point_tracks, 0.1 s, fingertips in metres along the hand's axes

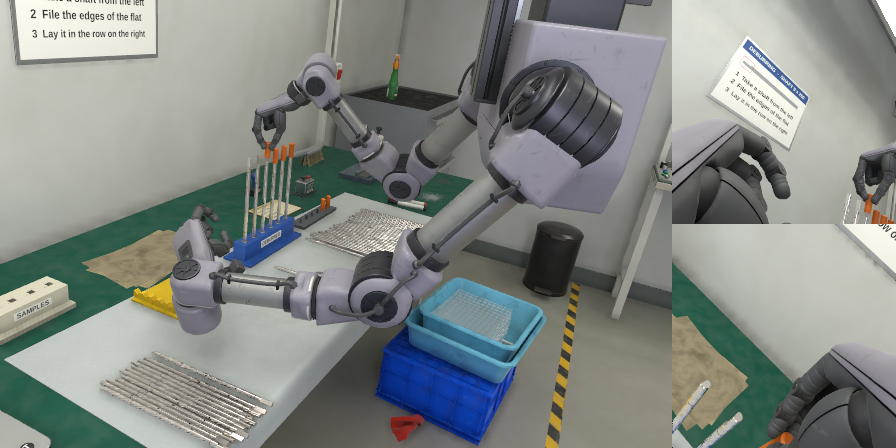R -168 -196 1368, -14 90 42, -95 -25 20, 4, tips 15 37 124, 21 55 124, 5 58 125, -12 43 56, -28 41 50. L -232 5 1109, 29 -24 93, 63 77 0, 9, tips 15 -29 108, 22 -63 109, 5 -43 74, -11 -40 66, -27 -38 59. Base. Camera 646, 11 -92 -38
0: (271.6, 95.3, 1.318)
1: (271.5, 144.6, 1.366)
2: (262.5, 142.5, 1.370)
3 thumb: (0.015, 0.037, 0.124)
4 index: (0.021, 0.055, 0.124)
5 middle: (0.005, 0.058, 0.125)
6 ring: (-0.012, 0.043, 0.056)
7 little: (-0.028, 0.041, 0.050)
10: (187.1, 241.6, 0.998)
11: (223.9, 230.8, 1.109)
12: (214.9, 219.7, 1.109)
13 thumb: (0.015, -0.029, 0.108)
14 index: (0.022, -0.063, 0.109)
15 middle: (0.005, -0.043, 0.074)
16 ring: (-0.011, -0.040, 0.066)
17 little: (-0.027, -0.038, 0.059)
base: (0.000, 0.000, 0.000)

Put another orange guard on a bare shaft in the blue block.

0: (271.1, 96.8, 1.321)
1: (270.6, 145.9, 1.368)
2: (263.2, 144.2, 1.372)
3 thumb: (0.015, 0.053, 0.118)
4 index: (0.021, 0.051, 0.123)
5 middle: (0.005, 0.045, 0.119)
10: (187.2, 241.6, 0.998)
11: (224.0, 230.8, 1.109)
12: (215.0, 219.7, 1.109)
13 thumb: (0.016, -0.029, 0.108)
14 index: (0.023, -0.063, 0.109)
16 ring: (-0.012, -0.041, 0.065)
